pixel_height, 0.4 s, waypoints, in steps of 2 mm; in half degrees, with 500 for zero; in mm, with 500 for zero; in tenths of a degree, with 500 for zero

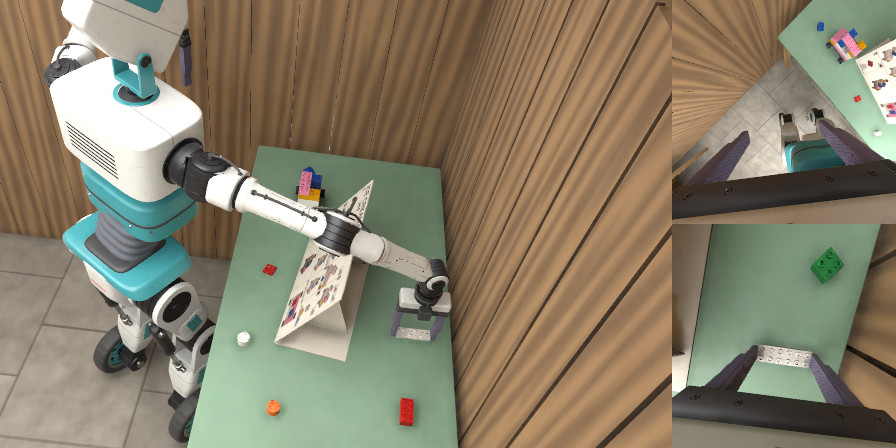R 367 1429 931, 0 100 0, 100 0 -6, 95. L -335 987 1410, 0 100 0, 78 0 -62, 128. Base. Camera 2182, 8 74 67, 99 -11 0

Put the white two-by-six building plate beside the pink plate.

R414313411501499500490 B500500500
